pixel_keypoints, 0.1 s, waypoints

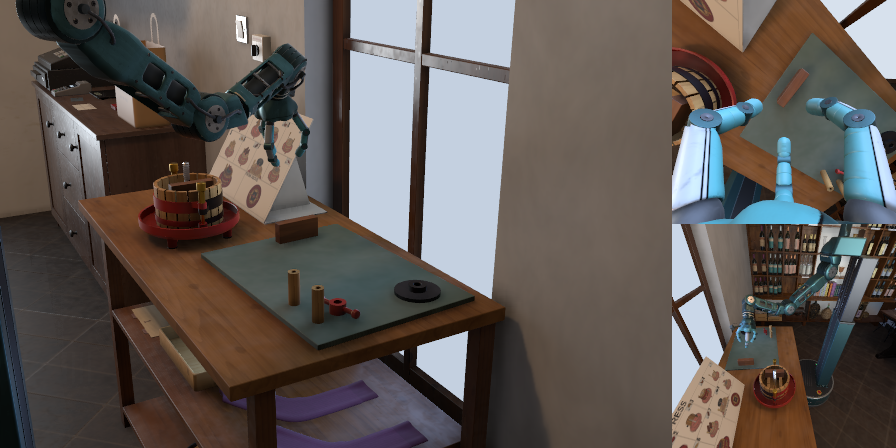R -127 -166 1770, 9 86 49, 65 33 -69, 59, tips 0 -38 153, 33 19 153, -33 19 153. Base. Camera 678, 0 -94 -34

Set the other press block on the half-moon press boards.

R455322495451386499469404493t500500500i500500500m500500500 B500500500
